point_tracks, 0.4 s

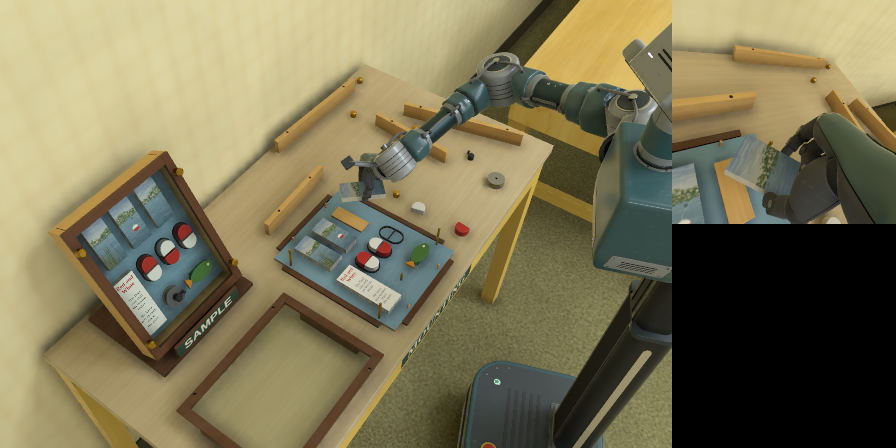R 69 -91 1645, -17 64 75, -13 -77 63, 29, tips 15 16 124, 15 75 125, 6 45 62, -10 43 56, -22 42 51. Base. Camera 1326, 0 -63 -77
0: (372.7, 152.0, 1.556)
1: (363.9, 193.9, 1.630)
2: (360.8, 179.5, 1.661)
3: (0.015, 0.016, 0.124)
4: (0.015, 0.075, 0.125)
5: (0.006, 0.045, 0.062)
6: (-0.010, 0.043, 0.056)
7: (-0.022, 0.042, 0.051)
base: (0.000, 0.000, 0.000)

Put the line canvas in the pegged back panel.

0: (362.2, 169.0, 1.561)
1: (350.6, 204.3, 1.646)
2: (355.2, 195.0, 1.666)
3: (0.017, 0.034, 0.121)
4: (0.016, 0.058, 0.121)
7: (-0.021, 0.041, 0.051)
